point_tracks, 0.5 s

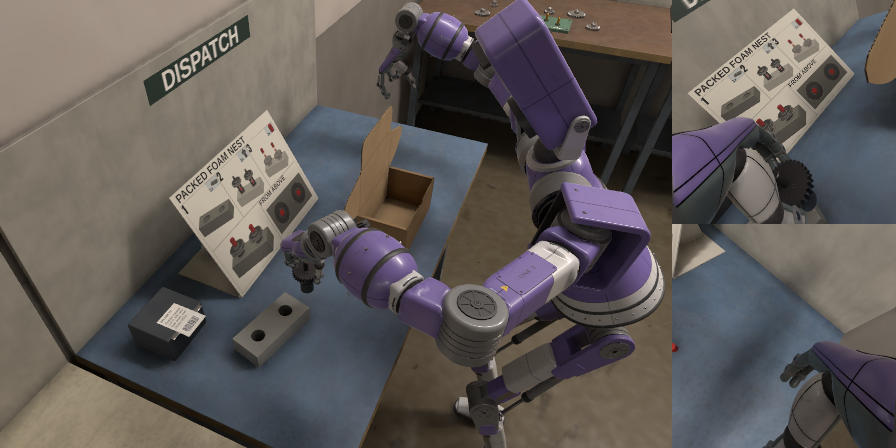R 201 -422 1628, 42 77 48, -83 13 54, 78, tips 15 0 124, 23 93 126, 7 93 126, -10 40 66. L -65 99 1121, 1 72 69, 69 50 -53, 53, tips 16 -12 125, 23 -81 125, 6 -80 125, -10 -44 56. Base. Camera 1840, 0 -74 -67
0: (384.3, 53.7, 1.570)
1: (413.0, 84.8, 1.601)
2: (384.9, 93.0, 1.654)
3: (0.015, 0.000, 0.124)
4: (0.023, 0.093, 0.126)
5: (0.007, 0.093, 0.126)
6: (-0.010, 0.040, 0.066)
10: (302.0, 229.0, 1.038)
11: (316.2, 278.0, 1.101)
12: (294.0, 259.6, 1.140)
13: (0.016, -0.012, 0.125)
14: (0.023, -0.081, 0.125)
15: (0.006, -0.080, 0.125)
16: (-0.010, -0.044, 0.056)
base: (0.000, 0.000, 0.000)

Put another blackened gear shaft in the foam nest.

0: (384.5, 53.6, 1.571)
1: (413.1, 84.8, 1.602)
2: (385.1, 93.0, 1.654)
3: (0.015, 0.000, 0.125)
10: (289.2, 238.3, 1.026)
11: (302.4, 284.8, 1.094)
12: (283.7, 270.7, 1.123)
13: (0.018, -0.052, 0.114)
14: (0.022, -0.060, 0.122)
15: (0.006, -0.060, 0.119)
